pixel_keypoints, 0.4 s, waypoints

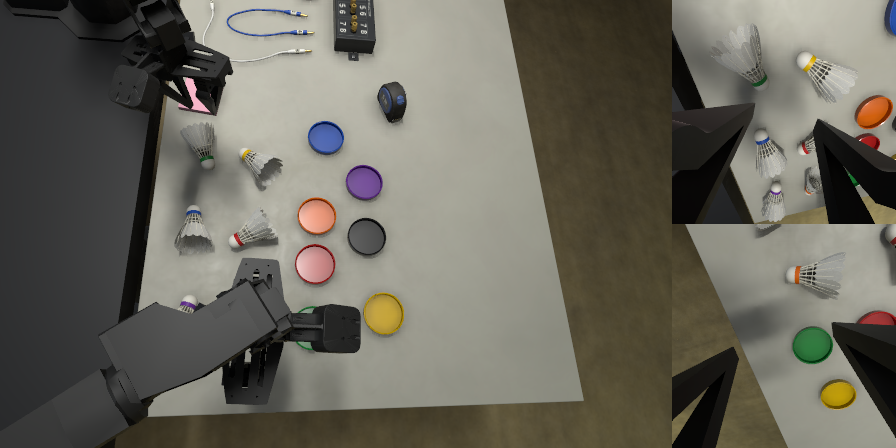R -108 143 517, -18 34 93, 3 -94 35, 66. L -218 -188 643, 3 45 89, 94 28 -18, 42. Camera 737, 13 -32 -94

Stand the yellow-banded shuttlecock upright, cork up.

R415649500 L346246566383352538370320563
